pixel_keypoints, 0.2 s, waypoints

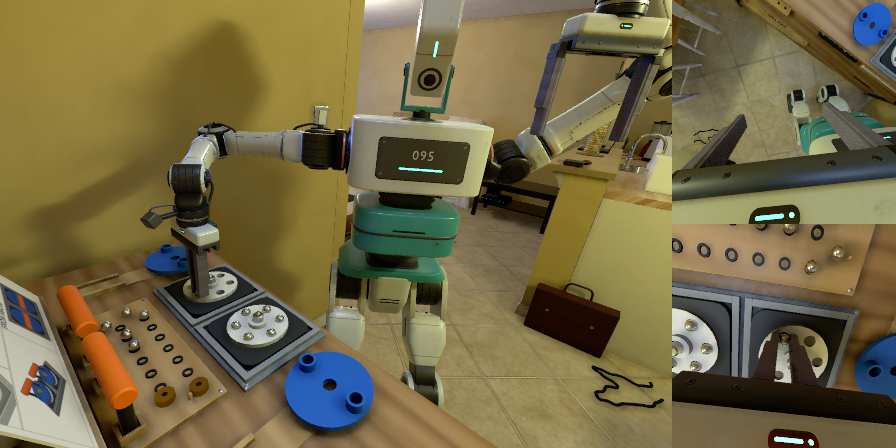R -313 150 723, -7 93 37, -74 -30 60, 17. L 417 -159 540, -7 93 37, -100 -7 0, 128. Base. Camera 1272, 7 -93 -37

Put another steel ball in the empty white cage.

R359526500369603495359590505 L766243501 B499500500
